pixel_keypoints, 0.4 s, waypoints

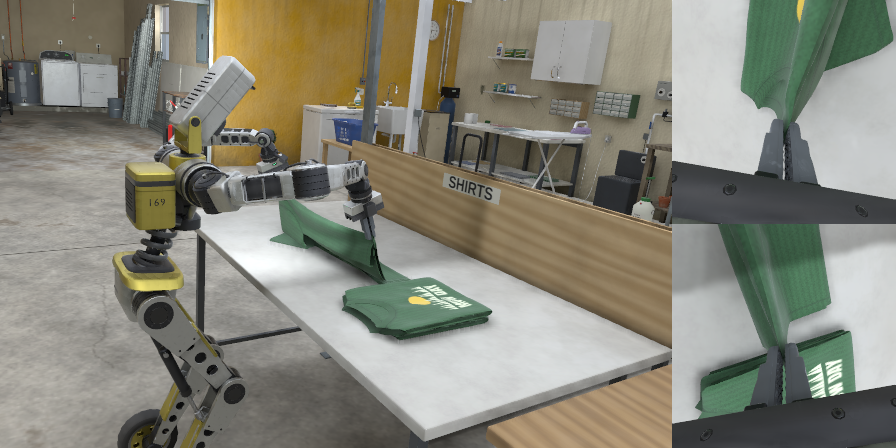R 103 31 1757, 22 87 43, 83 -40 39, 5. L -220 -138 2259, 22 87 43, -83 40 -38, 4. Base. Camera 1465, 8 -96 -27

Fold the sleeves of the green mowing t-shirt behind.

R518474496521530496531522498 L428413497433458497441453499 B500500500
